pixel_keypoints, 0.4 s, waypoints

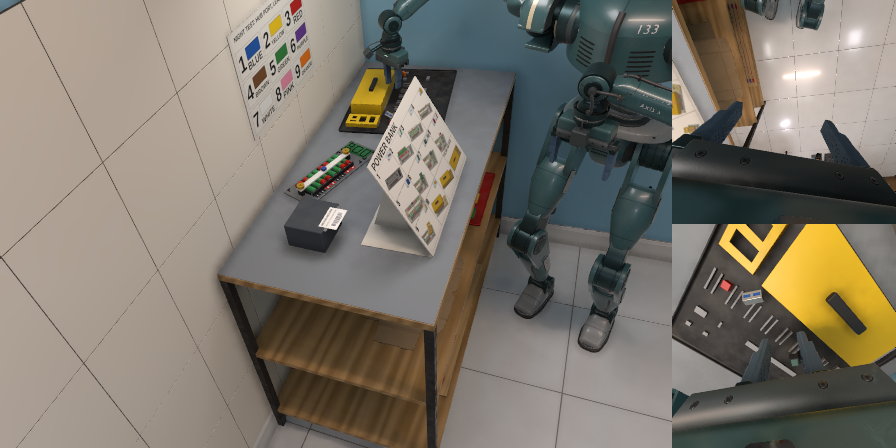R 192 -475 1869, 12 72 68, -62 -48 62, 36. L 546 -132 1252, 13 72 68, 74 38 -55, 110. Base. Camera 1044, -13 -72 -68

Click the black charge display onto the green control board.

R573238533579290533569283530 L750343500
